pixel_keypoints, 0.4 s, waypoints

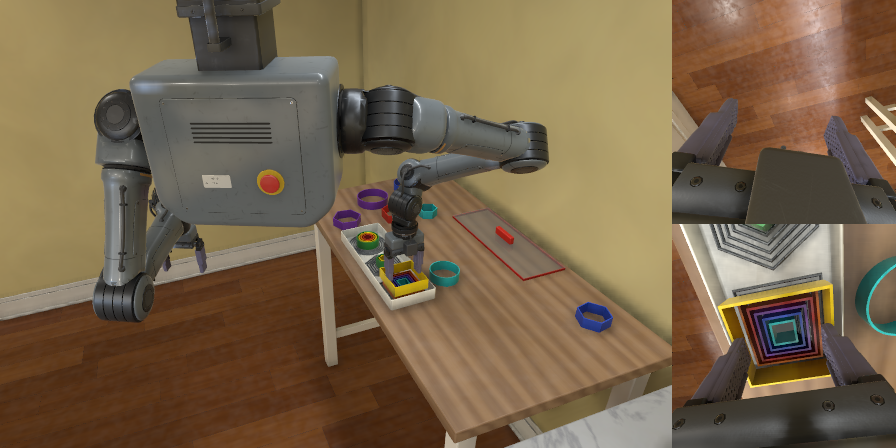R 186 129 1385, 5 86 51, 94 -21 27, 75. L -416 116 1386, 5 86 51, 99 3 -14, 94. Base. Camera 1753, -5 -86 -51

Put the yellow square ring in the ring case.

R567524509549584508582571509 L340505500 B500500500
